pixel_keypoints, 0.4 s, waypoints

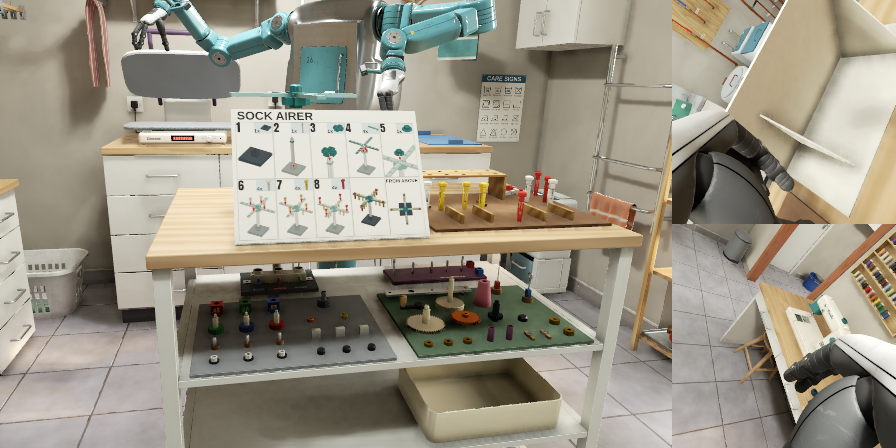R -655 -633 1824, -2 96 27, -59 21 -78, 96, tips 15 -12 123, 21 106 124, 4 106 125. L 136 -254 1301, 12 96 25, 21 -27 94, 18, tips 15 -22 124, 15 -68 125, 6 -43 74. Base. Camera 1208, 2 -96 -27

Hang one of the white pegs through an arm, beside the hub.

R315182500 L589345507595413505597416511t500498500i500499500m501500500
